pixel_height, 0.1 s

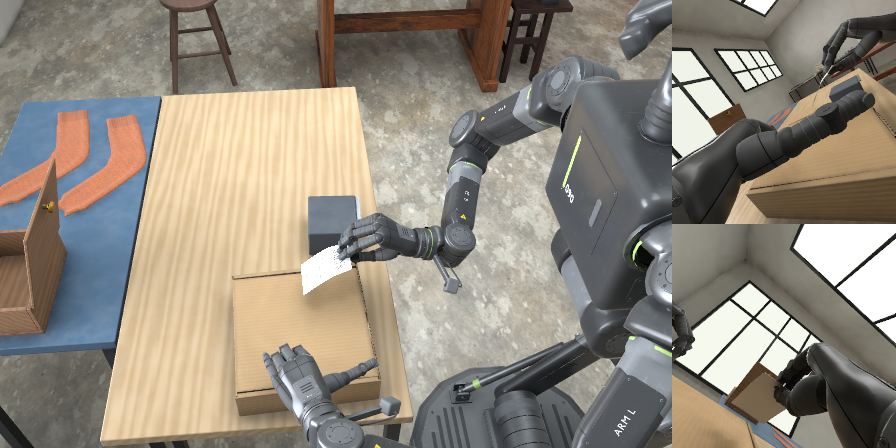R 17 913 782, -93 36 -11, -35 -93 -9, 0, tips 16 41 124, 21 52 125, 4 51 125, -13 49 121, -28 49 109. L -62 985 568, -19 83 53, 42 55 -72, 44, tips 123 -19 41, 21 -77 125, 4 -78 125, -13 -78 121, -29 -103 103. Base. Camera 1088, 0 73 69, 100 0 0

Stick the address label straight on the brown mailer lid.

R337266173502499495500t501511496i499493497m500495497r501499499l500501500 L300373103500506500501t500500500i500500501m500500500r500500500l501498500 B500500500
